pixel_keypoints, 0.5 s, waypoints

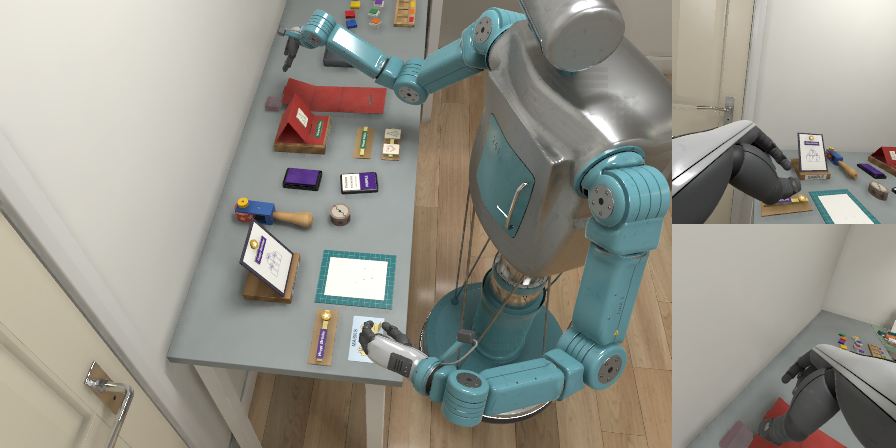R -143 -476 1661, -45 56 70, 0 -78 62, 38, tips 15 10 125, 15 84 125, 6 43 74. L 80 194 1086, -15 -30 94, 97 13 20, 6, tips 15 -32 125, 16 -62 125, 6 -44 75. Base. Camera 1157, -5 -62 -78

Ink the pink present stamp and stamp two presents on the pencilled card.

R466233526449290525451270528t500500500i500500500m500500500 L555722546546672540535671541t500500500i500500500m500500500 B500500500
